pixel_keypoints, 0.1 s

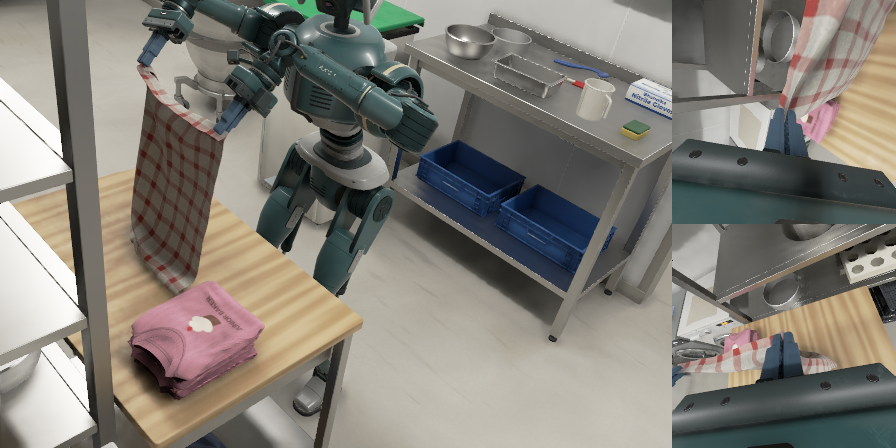R -417 -359 1496, -48 86 -19, -74 -27 61, 2. L -228 -189 1368, -61 79 -3, 40 34 85, 2. Base. Camera 1892, 14 -80 -58

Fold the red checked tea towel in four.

R343192509320261514316259512 L428292511396365512391360516
